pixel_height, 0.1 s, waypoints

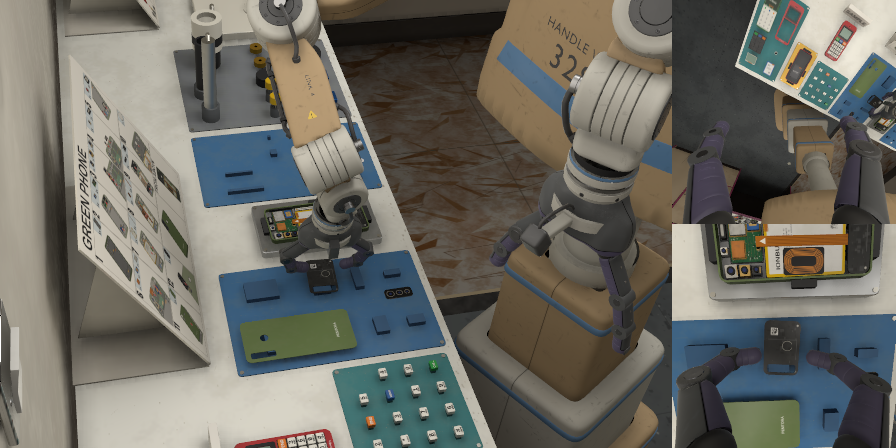R 45 1071 1014, -4 97 25, 99 0 16, 47, tips 0 -32 130, 0 31 130. L 259 679 619, 0 100 0, -69 0 72, 126, tips 0 75 146, 0 -74 147. Base. Camera 1096, 4 69 72, 100 -6 0

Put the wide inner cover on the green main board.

R323268024500500500499t500500500i500500500 L558295416 B500500501
